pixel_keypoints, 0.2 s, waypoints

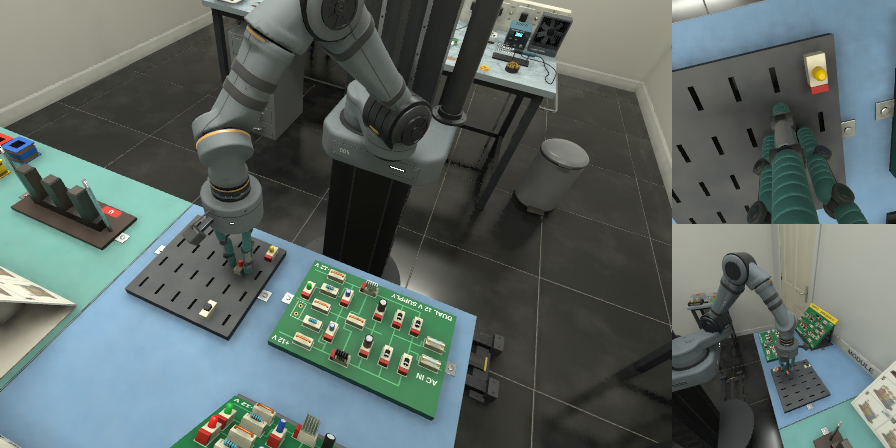R -192 75 766, -9 67 73, 99 -3 15, 26. Base. Camera 1466, 9 -67 -73

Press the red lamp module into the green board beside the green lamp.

R400495503395555502418553503 B500500500
